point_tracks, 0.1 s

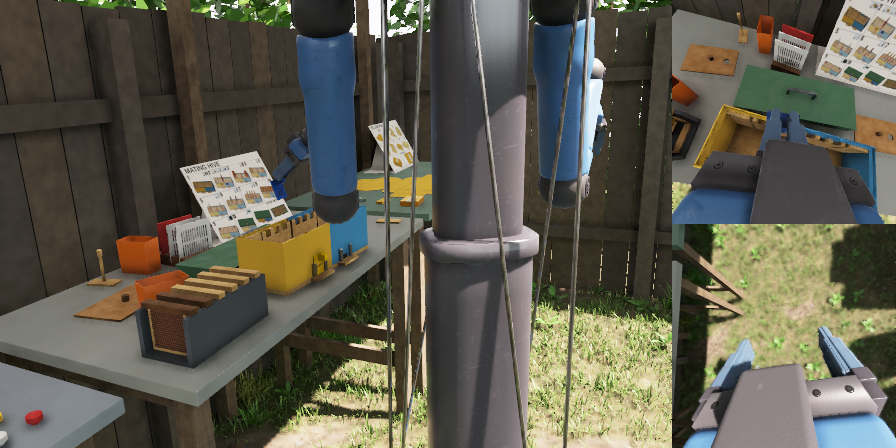R 624 -196 1416, 19 68 70, 96 1 -27, 94. L -148 -135 1454, -65 59 48, 41 -25 88, 13. Base. Camera 505, -6 -97 -25
0: (580.1, 109.7, 1.331)
1: (550.8, 148.5, 1.431)
2: (598.1, 147.2, 1.400)
10: (307.7, 143.2, 1.397)
11: (282.6, 171.8, 1.468)
12: (276.5, 173.8, 1.440)
base: (0.000, 0.000, 0.000)

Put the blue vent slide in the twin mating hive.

0: (580.1, 109.6, 1.331)
1: (550.8, 148.5, 1.431)
2: (598.0, 147.2, 1.400)
10: (330.8, 145.3, 1.398)
11: (300.6, 168.3, 1.469)
12: (296.7, 169.5, 1.451)
